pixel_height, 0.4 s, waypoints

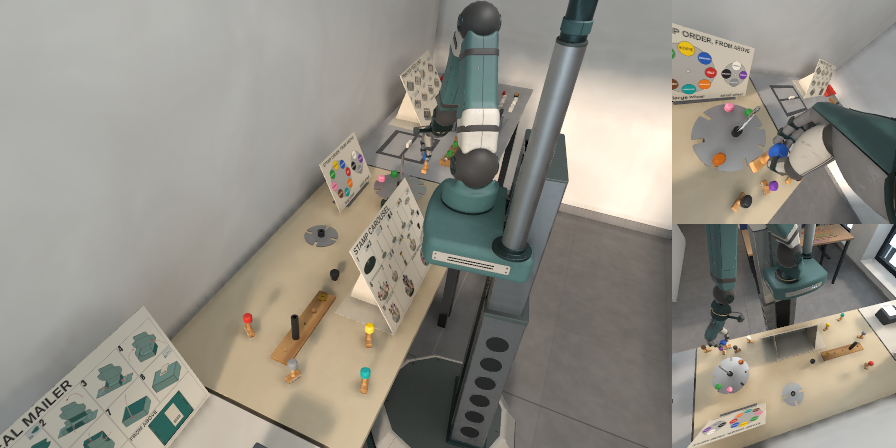R 324 863 1529, -1 100 -1, -2 1 100, 20, tips 16 29 124, 24 62 126, 7 65 125. Base. Camera 1139, 0 61 79, 100 -1 0

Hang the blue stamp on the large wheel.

R434160202501502499485t501511497i499493498m500495499
